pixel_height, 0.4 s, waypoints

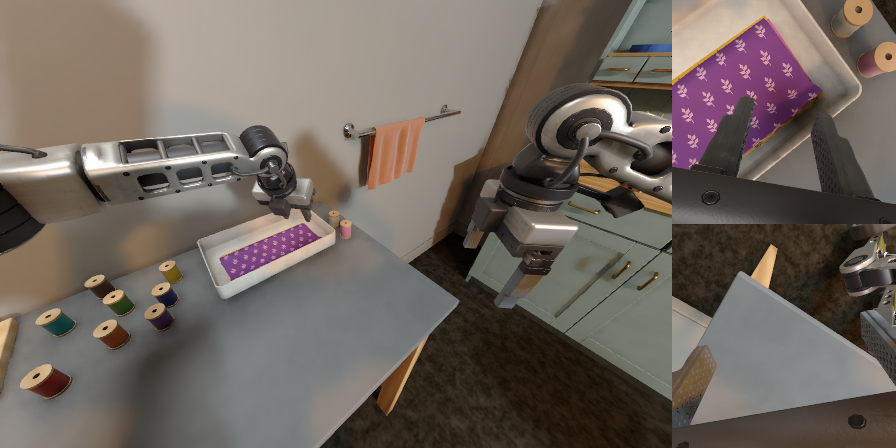R 233 260 238, 0 100 0, -9 0 -100, 108. L -93 304 442, 10 88 46, 98 0 -21, 44. Base. Camera 422, 0 60 80, 100 0 0

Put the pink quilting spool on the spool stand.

R485266162500500500500 L296214119 B500500476
